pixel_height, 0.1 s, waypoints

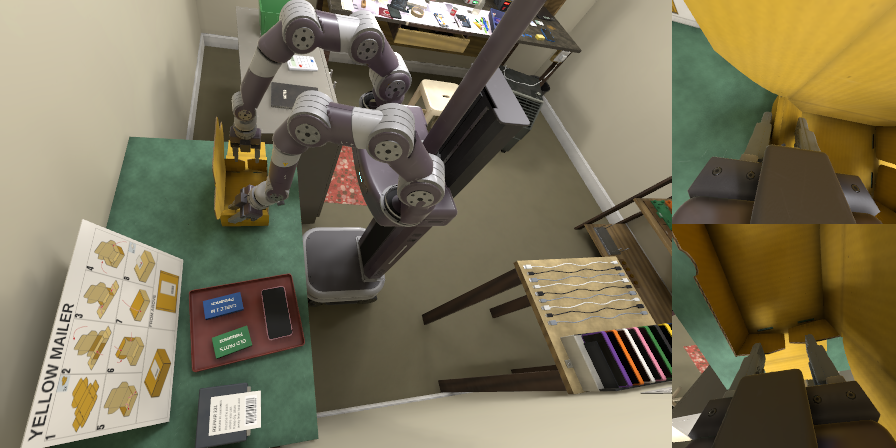R -135 867 730, 0 100 1, -100 0 -10, 59. L -147 887 509, -59 81 1, -13 -11 99, 35. Base. Camera 946, 18 85 49, 98 -21 0

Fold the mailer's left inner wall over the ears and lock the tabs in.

R247158071499498500500 L233216039484500497499 B500500500
